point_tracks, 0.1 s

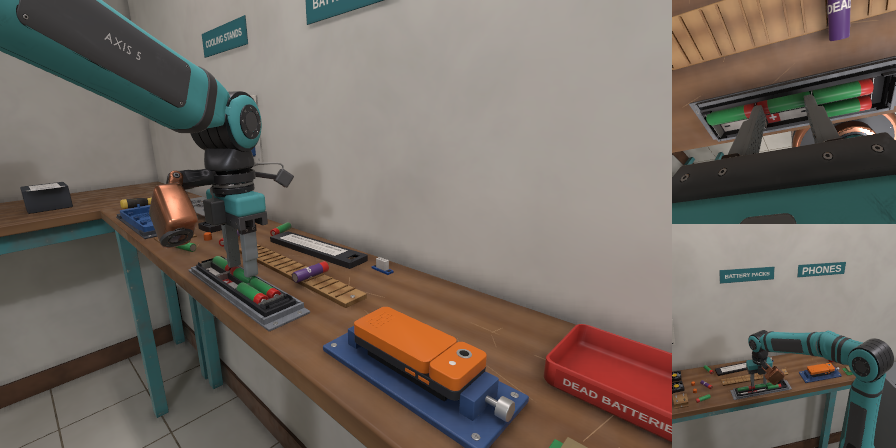R -154 65 619, 3 96 28, 66 19 -73, 48. Camera 271, -4 -96 -28
0: (232.8, 190.6, 0.585)
1: (231.5, 257.2, 0.644)
2: (251.3, 268.5, 0.594)

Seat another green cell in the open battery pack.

0: (231.0, 168.9, 0.588)
1: (231.0, 234.0, 0.664)
2: (253.6, 249.6, 0.585)
